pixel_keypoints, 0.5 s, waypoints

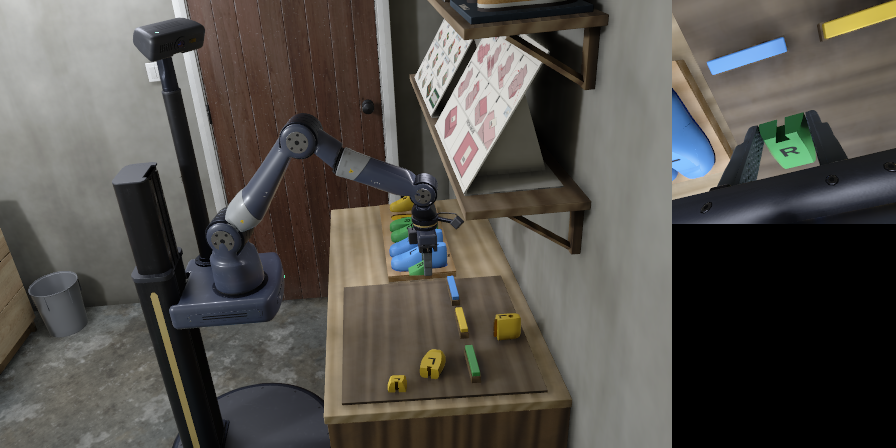R 245 113 1661, 10 89 45, -2 45 -89, 46. Base. Camera 1005, -10 -89 -45

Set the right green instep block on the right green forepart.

R581458597581506591583519599 B500500500
